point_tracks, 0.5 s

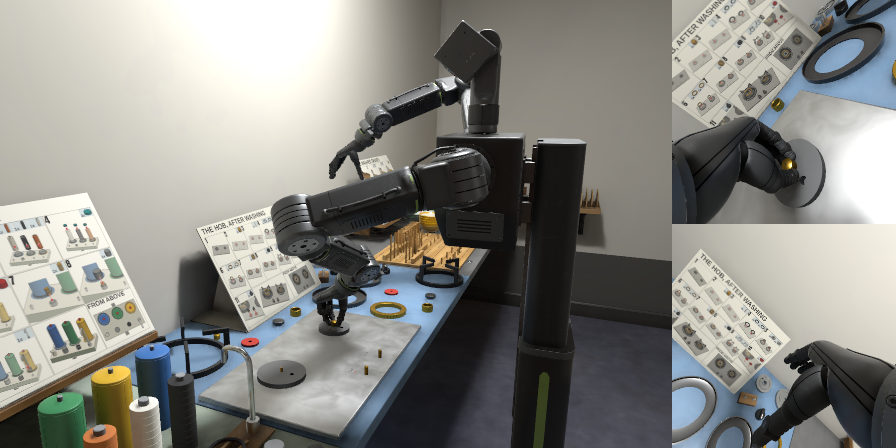R 33 -148 1562, 0 98 21, -93 -7 35, 81, tips 13 -10 103, 18 89 104, 3 89 105, -11 90 102, -24 88 86. L -5 250 1297, 0 98 21, 75 14 -64, 10, tips 13 -27 105, 20 -48 106, 6 -50 106, -8 -34 55, -18 -33 50. Base. Camera 555, 0 -98 -21
0: (345.6, 136.1, 1.537)
1: (361.0, 176.0, 1.544)
2: (330.5, 174.7, 1.580)
3: (0.013, -0.010, 0.103)
4: (0.018, 0.089, 0.104)
5: (0.003, 0.089, 0.105)
6: (-0.011, 0.090, 0.102)
7: (-0.024, 0.088, 0.086)
10: (333.4, 275.7, 1.271)
11: (337.7, 321.8, 1.287)
12: (328.8, 318.7, 1.307)
13: (0.013, -0.027, 0.105)
14: (0.020, -0.048, 0.106)
15: (0.006, -0.050, 0.106)
16: (-0.008, -0.034, 0.055)
17: (-0.018, -0.033, 0.050)
base: (0.000, 0.000, 0.000)

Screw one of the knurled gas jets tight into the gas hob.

0: (345.7, 136.0, 1.536)
1: (361.0, 176.0, 1.544)
2: (330.5, 174.6, 1.579)
10: (333.5, 276.1, 1.271)
11: (332.9, 322.1, 1.287)
12: (333.8, 319.0, 1.307)
13: (0.014, -0.043, 0.098)
14: (0.019, -0.041, 0.102)
15: (0.005, -0.041, 0.102)
16: (-0.008, -0.034, 0.052)
17: (-0.017, -0.033, 0.047)
